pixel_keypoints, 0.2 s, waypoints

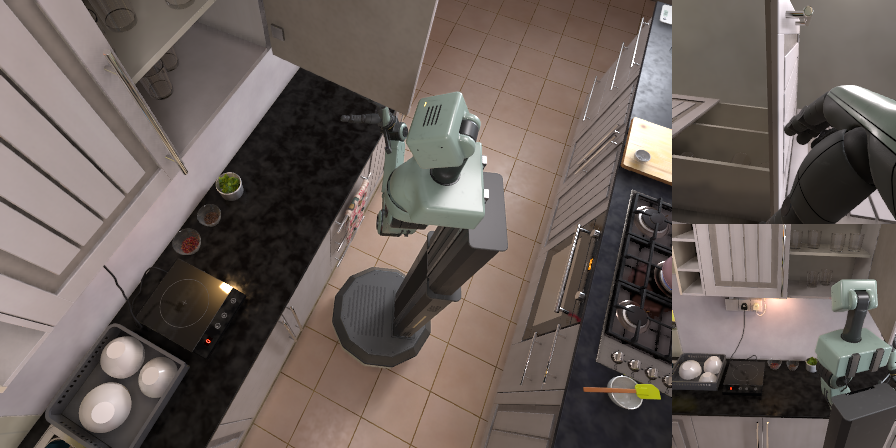R 55 -388 1250, -94 -4 -34, 33 -41 -85, 115, tips 19 -13 147, 27 125 149, 5 126 150, -17 126 146. Camera 1577, 0 -42 -91

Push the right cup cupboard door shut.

R557317482516329478535287476t500500501i500500500m500500500
